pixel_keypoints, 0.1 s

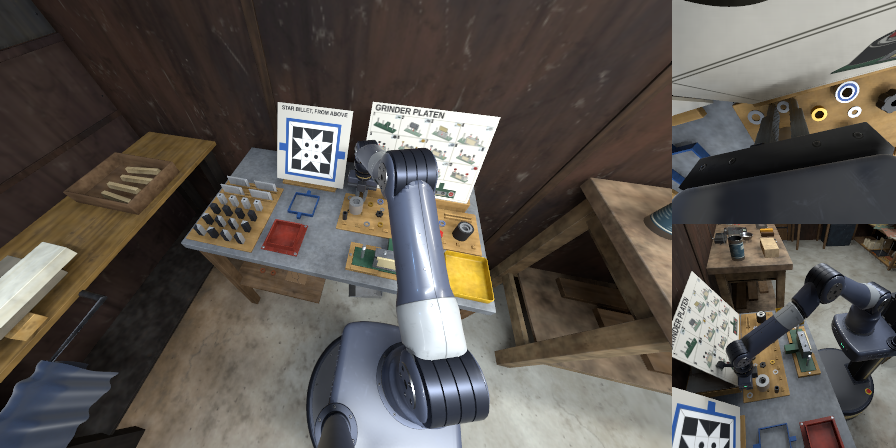R 103 -109 922, 0 59 81, 97 19 -14, 17. Base. Camera 703, 0 -59 -81

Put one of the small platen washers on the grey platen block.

R527426500520458499527460501 B500500500
